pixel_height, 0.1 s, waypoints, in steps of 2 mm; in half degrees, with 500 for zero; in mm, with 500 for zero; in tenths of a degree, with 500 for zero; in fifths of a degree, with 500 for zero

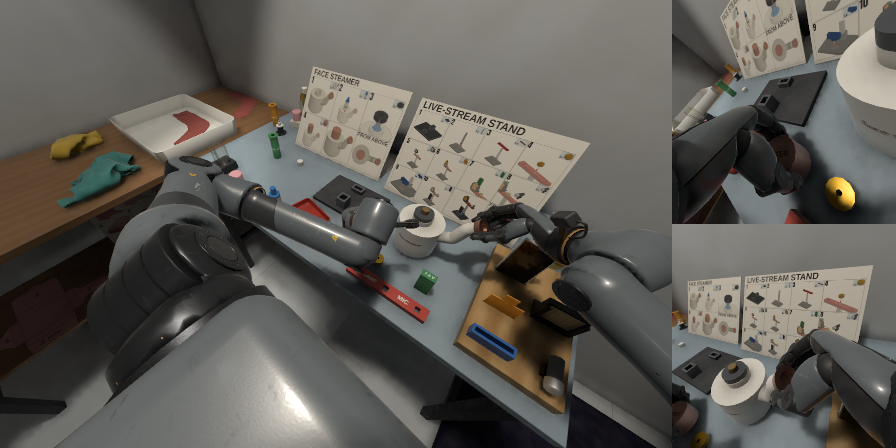R 316 395 322, -60 73 34, 50 0 87, 26, tips 17 23 123, 25 65 124, 6 66 124, -14 61 121. L 62 513 386, 0 100 1, 25 1 -97, 51, tips 17 -12 124, 26 -79 124, 6 -80 125, -14 -43 57. Base. Head 42 50. Camera 1356, 0 76 64, 100 0 0

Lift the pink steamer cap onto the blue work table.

R479227481499500500485t503517496i499484495m500494498r500500500 L357238418500499500486t502469493i499515497m500516496r500500500 B500500500 E499499
